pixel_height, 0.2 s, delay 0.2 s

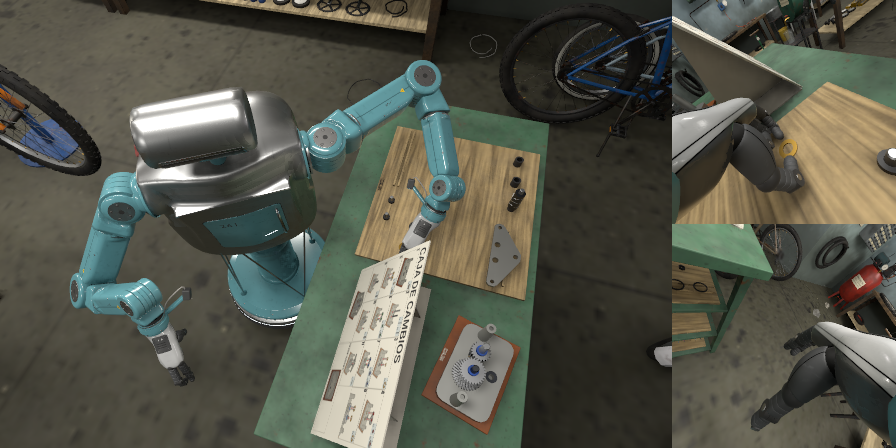R -435 1009 209, -3 100 9, 26 10 -96, 96, tips 15 -12 123, 21 106 124, 4 106 125. L 135 1018 496, -19 98 9, 44 0 90, 18, tips 17 -23 107, 17 -69 108, 6 -43 70. Base. Camera 1026, -5 87 49, 100 6 0

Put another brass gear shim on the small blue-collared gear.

R185354017500500500500 L403247006501524500499t500499500i500500500m500500503 B500500500
